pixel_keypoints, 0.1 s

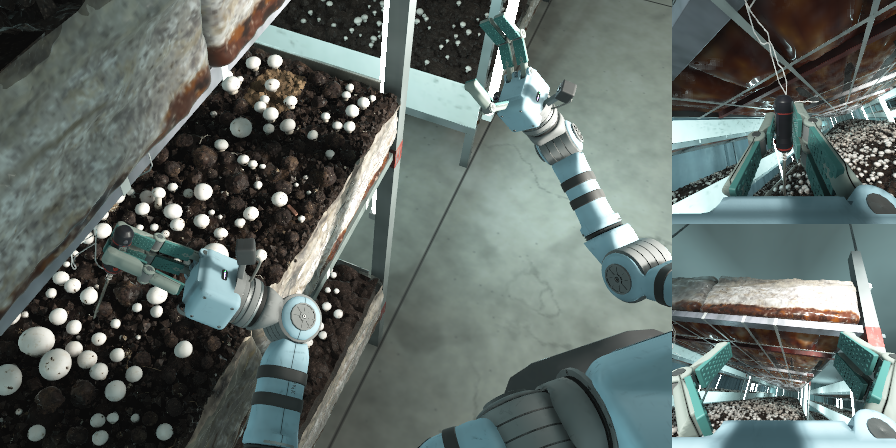R 215 -259 1071, -66 -54 -52, 34 -83 44, 120. L -251 31 845, -84 -41 -36, -5 -60 80, 20. Camera 2116, 0 -61 -79

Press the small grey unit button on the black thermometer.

R685315500 L378596500289526496285552503
